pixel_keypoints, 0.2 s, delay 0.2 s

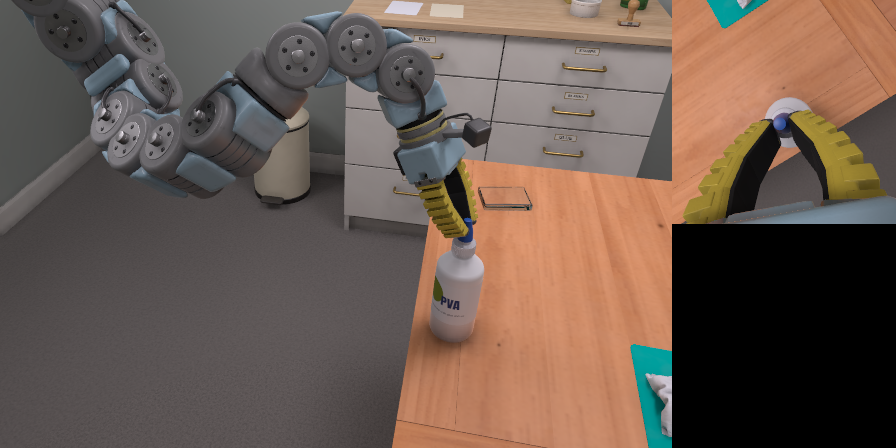R 169 4 806, 40 86 31, -52 50 -70, 11. Base. Camera 1416, 0 -82 -58

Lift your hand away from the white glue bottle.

R593378497627492495620505502 B500500500
